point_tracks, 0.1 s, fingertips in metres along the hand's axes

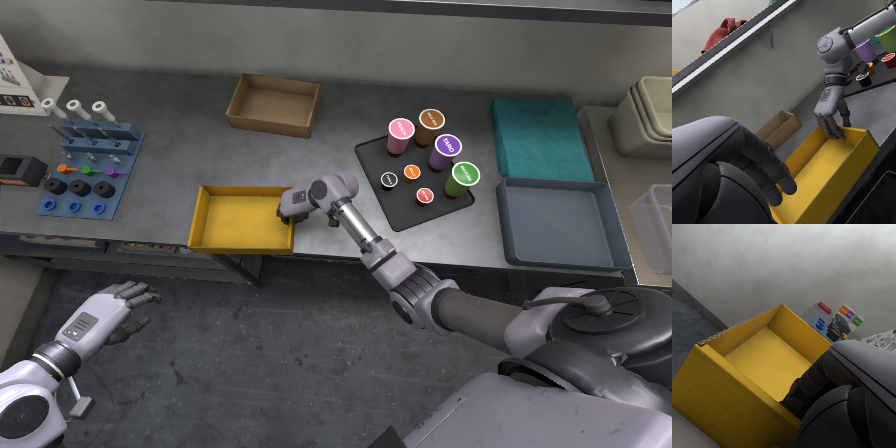R -136 -11 865, -25 36 90, -97 -3 -25, 8, tips 15 30 125, 21 54 126, 5 53 125, -11 51 122, -29 53 109. L -376 173 582, 12 9 99, -38 92 -4, 30, tips 15 -24 124, 22 -70 126, 5 -69 126, -13 -70 121, -33 -70 109. Base. Head -36 69. Camera 1685, 0 -36 -93
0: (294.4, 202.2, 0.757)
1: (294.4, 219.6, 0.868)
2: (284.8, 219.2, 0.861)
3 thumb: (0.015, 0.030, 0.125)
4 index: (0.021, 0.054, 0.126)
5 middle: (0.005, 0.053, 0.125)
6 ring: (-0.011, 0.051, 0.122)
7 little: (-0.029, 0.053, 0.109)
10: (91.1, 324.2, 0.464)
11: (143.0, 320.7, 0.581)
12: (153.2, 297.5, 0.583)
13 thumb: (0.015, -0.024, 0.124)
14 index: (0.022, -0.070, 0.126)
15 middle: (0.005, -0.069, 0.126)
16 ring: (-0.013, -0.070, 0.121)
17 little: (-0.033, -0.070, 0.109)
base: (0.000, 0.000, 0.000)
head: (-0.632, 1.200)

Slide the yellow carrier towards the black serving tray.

0: (311.4, 197.8, 0.762)
1: (307.8, 215.6, 0.873)
2: (301.2, 215.3, 0.868)
3 thumb: (0.016, 0.045, 0.120)
4 index: (0.020, 0.048, 0.123)
5 middle: (0.005, 0.051, 0.124)
6 ring: (-0.011, 0.049, 0.121)
7 little: (-0.029, 0.054, 0.109)
10: (91.3, 324.2, 0.464)
11: (143.1, 320.7, 0.581)
12: (153.2, 297.5, 0.583)
13 thumb: (0.015, -0.024, 0.125)
14 index: (0.022, -0.069, 0.126)
15 middle: (0.005, -0.069, 0.125)
17 little: (-0.033, -0.071, 0.109)
